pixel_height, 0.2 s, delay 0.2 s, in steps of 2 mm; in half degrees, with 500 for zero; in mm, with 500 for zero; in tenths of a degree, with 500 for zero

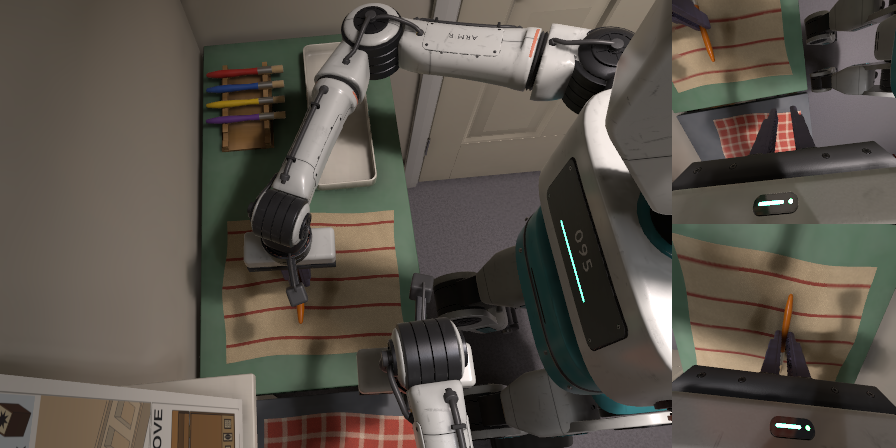R -89 878 267, 0 100 0, -100 0 -5, 10. L 69 783 85, 0 100 0, 100 0 6, 24. Base. Camera 1674, -3 92 38, 100 3 0

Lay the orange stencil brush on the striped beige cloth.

R299278398500500500515 L402382446500500500500 B500500500
